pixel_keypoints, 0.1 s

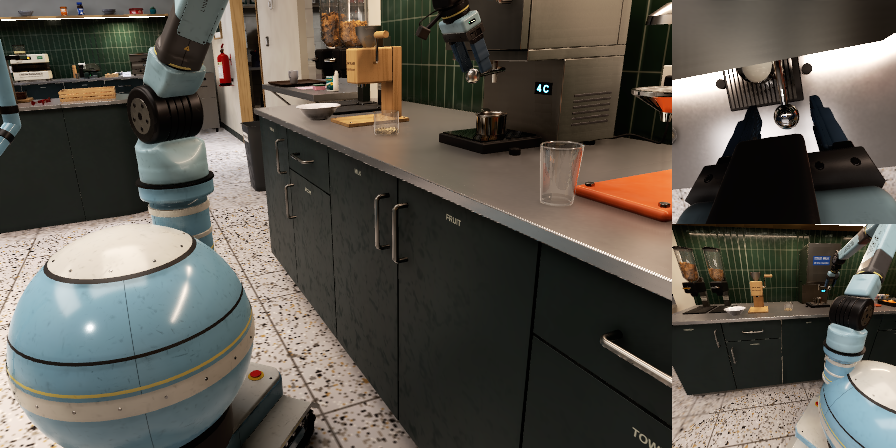R 331 -377 1215, 46 77 44, 37 29 -88, 63. Camera 1133, -4 -94 -33

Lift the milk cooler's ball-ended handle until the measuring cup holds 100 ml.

R609179487614252499643252475
